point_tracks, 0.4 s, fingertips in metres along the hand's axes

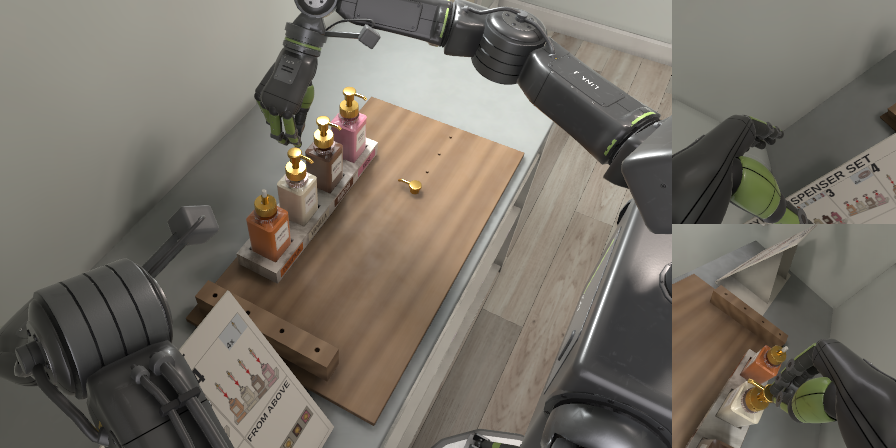R -67 -143 1012, 1 62 78, -51 67 -53, 0, tips 15 45 124, 23 52 125, 5 51 125, -10 42 57, -22 42 51. L -216 130 552, 1 62 78, 86 39 -32, 96, tips 15 12 123, 21 -106 124, 4 -106 125, -13 -107 122, -28 -104 102. Base. Camera 920, -1 -63 -78
0: (289.1, 76.4, 0.919)
1: (297.5, 132.2, 1.018)
2: (290.7, 139.5, 1.007)
3 thumb: (0.015, 0.045, 0.124)
4 index: (0.023, 0.052, 0.125)
5 middle: (0.005, 0.051, 0.125)
6 ring: (-0.010, 0.042, 0.057)
7 little: (-0.022, 0.042, 0.051)
10: (42.0, 297.6, 0.458)
11: (142.9, 400.2, 0.533)
12: (47.1, 339.7, 0.571)
13 thumb: (0.015, 0.012, 0.123)
14 index: (0.021, -0.106, 0.124)
15 middle: (0.004, -0.106, 0.125)
16 ring: (-0.013, -0.107, 0.122)
17 little: (-0.028, -0.104, 0.102)
base: (0.000, 0.000, 0.000)

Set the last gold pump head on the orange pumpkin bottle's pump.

0: (331.7, 64.1, 0.923)
1: (349.4, 117.9, 1.026)
2: (315.7, 131.1, 1.007)
3 thumb: (0.015, 0.016, 0.125)
4 index: (0.024, 0.077, 0.125)
5 middle: (0.006, 0.077, 0.125)
6 ring: (-0.010, 0.040, 0.066)
7 little: (-0.021, 0.040, 0.056)
10: (46.6, 297.0, 0.456)
11: (146.9, 399.9, 0.532)
12: (50.4, 339.0, 0.569)
